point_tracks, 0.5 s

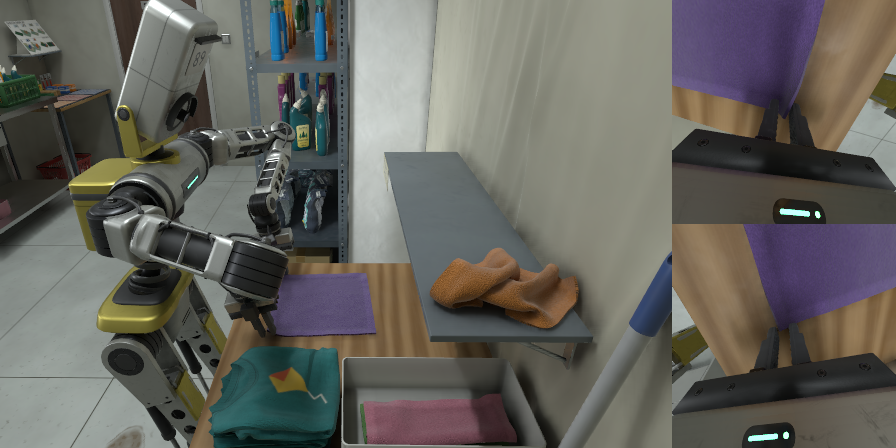R -164 253 1068, 28 81 51, 96 -24 -14, 16. L -159 136 1300, 21 91 37, -98 18 11, 16. Base. Camera 1559, -1 -89 -45
0: (247.1, 292.3, 1.007)
1: (259.1, 330.7, 1.071)
2: (273.3, 327.5, 1.066)
10: (269.6, 232.7, 1.256)
11: (274.3, 270.9, 1.302)
12: (286.4, 268.8, 1.298)
base: (0.000, 0.000, 0.000)

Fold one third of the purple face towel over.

0: (253.6, 284.1, 0.983)
1: (257.0, 324.2, 1.048)
2: (273.4, 322.7, 1.045)
10: (275.6, 221.8, 1.252)
11: (273.7, 260.3, 1.298)
12: (287.1, 259.7, 1.296)
